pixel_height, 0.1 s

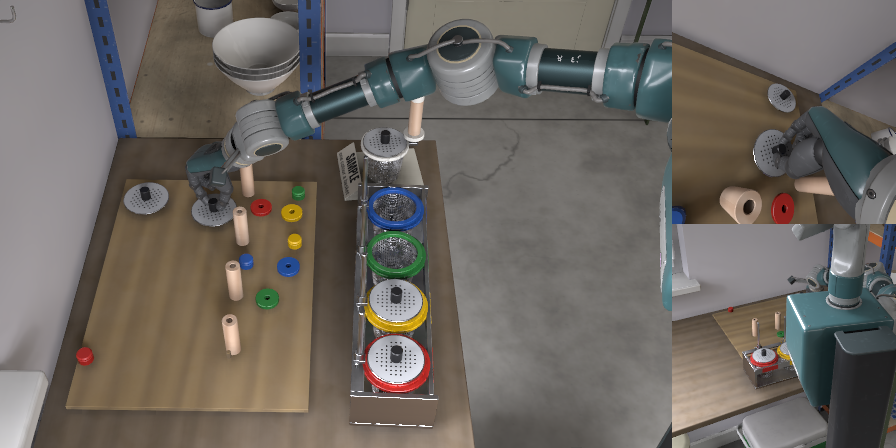R -205 1010 999, 0 100 0, -89 0 46, 4, tips 15 32 124, 16 60 125, 6 44 72, -10 40 64, -21 39 58. Base. Camera 1047, 1 73 68, 100 -1 0

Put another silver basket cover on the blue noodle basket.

R211198044500500500496t501511497i502489496m500500497r500500497l501501497 B500500500
